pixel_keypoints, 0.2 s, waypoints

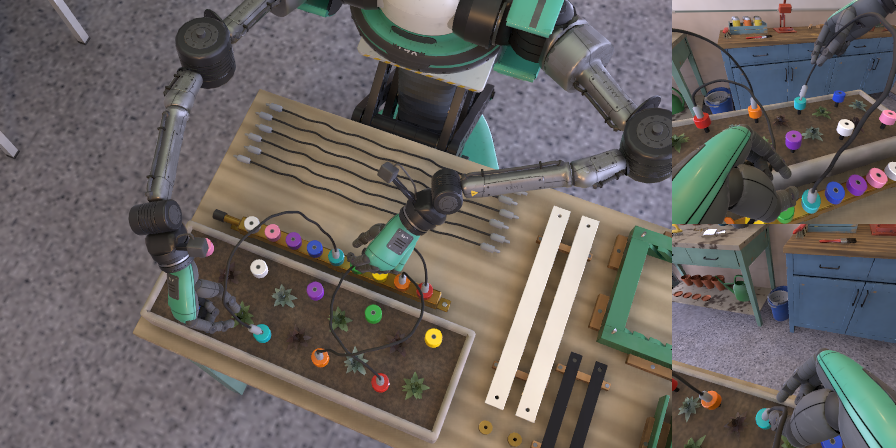R -180 155 1250, 66 34 67, -37 92 -10, 3, tips 15 34 124, 16 60 125, 7 44 74, -10 40 66, -22 39 59. L 35 47 1348, -49 9 87, 39 -87 31, 2, tips 15 -34 125, 16 -60 126, 6 -43 74, -10 -40 66, -21 -39 60. Base. Camera 1413, -7 -36 -93

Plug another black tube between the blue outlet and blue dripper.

R322585465382608470377623471t500504500i500495500m499500499r500500500l501500500 L572526461536527463532540465t500495500i500505500m500499500r500500500l500500500 B500500500
